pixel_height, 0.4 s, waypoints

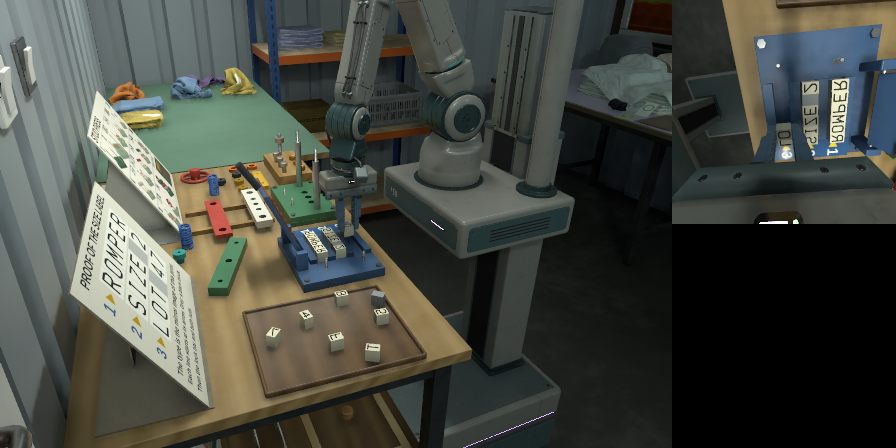R 19 508 988, 0 100 0, -94 0 -34, 21. Base. Camera 569, -1 46 89, 100 1 0

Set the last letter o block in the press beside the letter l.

R347227050500500500479 B500500500
